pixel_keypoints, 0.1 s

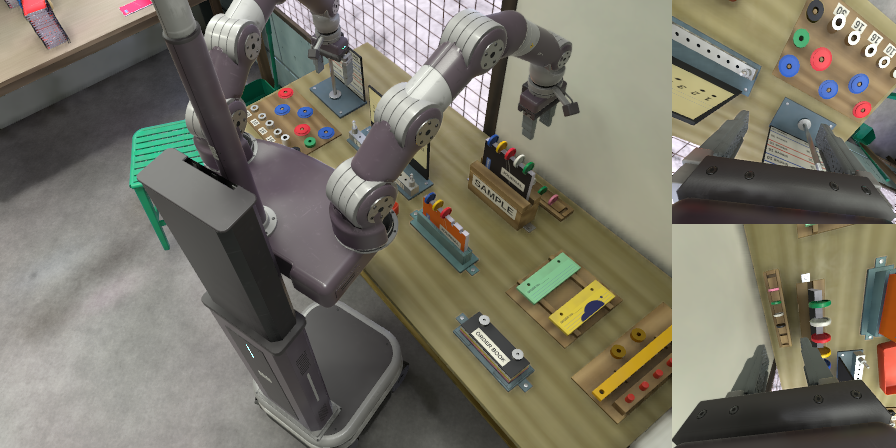R 470 -229 1309, 18 53 83, -79 58 -20, 46. L -6 -433 1610, 11 58 81, -79 -44 42, 94. Base. Camera 1239, -11 -58 -81

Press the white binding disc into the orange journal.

R712307530714350527695371527 L492222500 B500500500
